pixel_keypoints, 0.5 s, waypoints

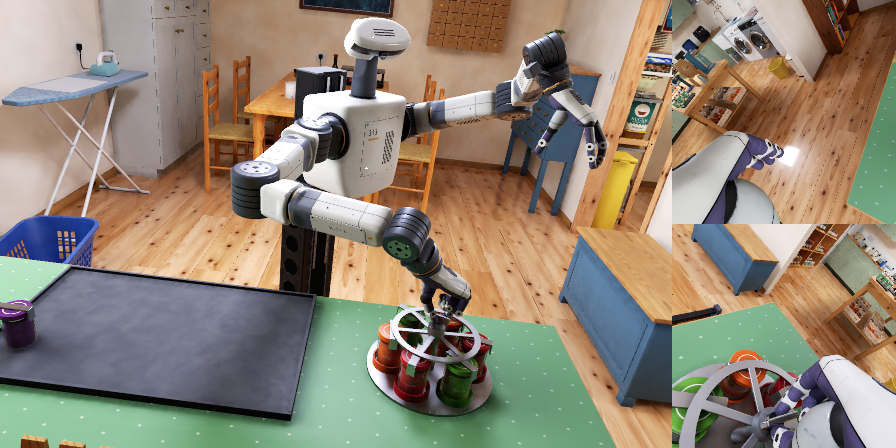R 201 183 977, -8 91 41, 96 -4 28, 0, tips 12 37 121, 16 58 123, 7 44 65, -10 41 58, -21 40 53. L 496 -147 1077, -9 91 42, -75 -33 57, 96, tips 15 12 123, 21 -106 124, 4 -106 125, -13 -107 122, -28 -104 102. Base. Camera 684, 9 -91 -42

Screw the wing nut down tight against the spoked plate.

R612559504593637510606641498t503496502i499503502m500500503r500501502l500501502 L743313500 B500500500
